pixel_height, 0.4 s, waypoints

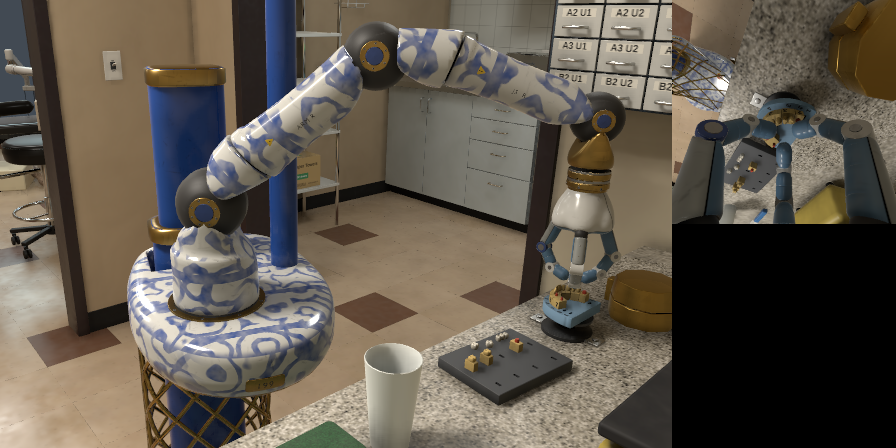R 370 387 864, -1 100 -3, 62 -2 -78, 20, tips 0 -18 133, 16 9 133, -16 9 132. Base. Camera 463, 0 32 95, 100 -1 0

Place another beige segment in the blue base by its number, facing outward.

R542294081499454502499t500499500i499500500m500500500 B500500500
